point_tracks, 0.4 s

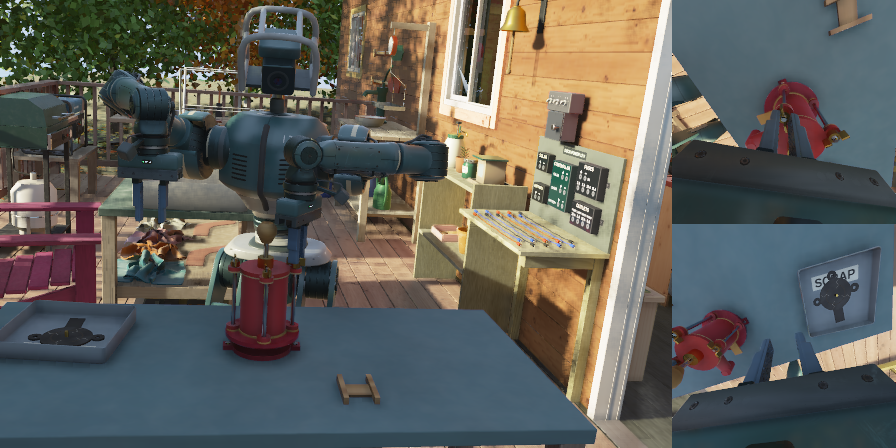R -354 -17 1270, -7 97 24, -100 -7 -1, 32. L -79 64 1331, -7 97 24, -42 19 -89, 13. Base. Camera 587, 7 -97 -24
0: (149.7, 151.8, 1.241)
1: (163.4, 215.1, 1.270)
2: (136.0, 213.3, 1.270)
10: (299.0, 196.6, 1.302)
11: (291.4, 257.1, 1.316)
12: (299.2, 253.3, 1.346)
base: (0.000, 0.000, 0.000)

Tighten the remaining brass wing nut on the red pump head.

0: (127.6, 146.2, 1.232)
1: (142.1, 209.6, 1.265)
2: (113.5, 208.7, 1.257)
10: (299.5, 196.7, 1.302)
11: (287.9, 255.5, 1.325)
12: (303.8, 255.0, 1.336)
